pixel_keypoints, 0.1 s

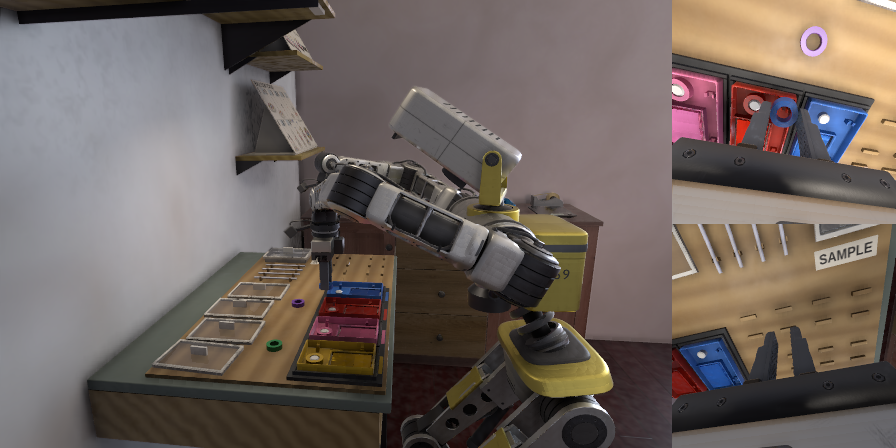R -22 23 1331, 2 97 24, 15 -24 96, 17. L -24 143 1076, 2 97 23, 16 -23 96, 32. Base. Camera 479, -2 -97 -24

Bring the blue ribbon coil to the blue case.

R491452500491512500493508500 L497513542499575540496586542 B500500500
